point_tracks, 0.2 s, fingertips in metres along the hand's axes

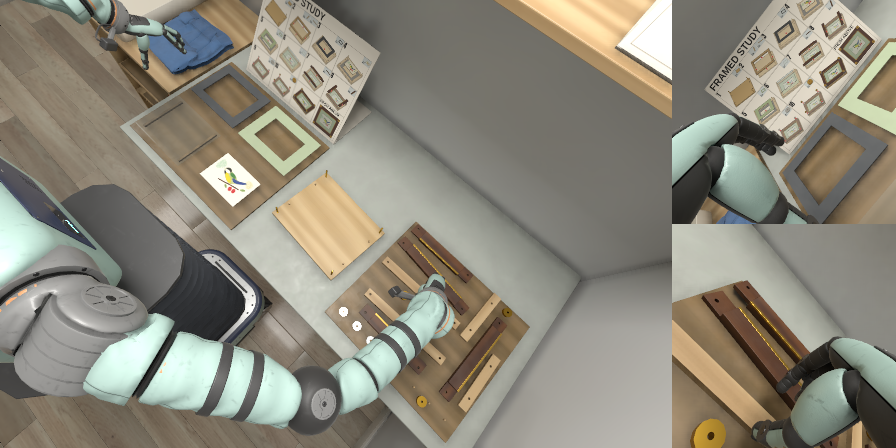R 229 170 828, -9 35 93, 68 -66 31, 20, tips 13 16 105, 13 62 105, 5 37 62. L -427 -414 786, -8 35 93, -78 56 -28, 81, tips 13 10 103, 18 -89 104, 3 -89 105. Base. Camera 871, 8 -35 -93
0: (440.9, 279.4, 0.716)
1: (417.8, 293.4, 0.822)
2: (427.0, 282.3, 0.835)
3 thumb: (0.013, 0.016, 0.105)
4 index: (0.013, 0.062, 0.105)
5 middle: (0.005, 0.037, 0.062)
10: (139.2, 8.8, 0.674)
11: (144.1, 64.9, 0.772)
12: (181.7, 48.0, 0.800)
13 thumb: (0.013, 0.010, 0.103)
14 index: (0.018, -0.089, 0.104)
15 middle: (0.003, -0.089, 0.105)
base: (0.000, 0.000, 0.000)

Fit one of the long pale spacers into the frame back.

0: (437.2, 281.2, 0.737)
1: (415.4, 294.7, 0.843)
2: (424.4, 283.9, 0.855)
4 index: (0.012, 0.062, 0.105)
10: (139.3, 8.8, 0.674)
11: (144.3, 65.0, 0.772)
12: (181.8, 48.0, 0.800)
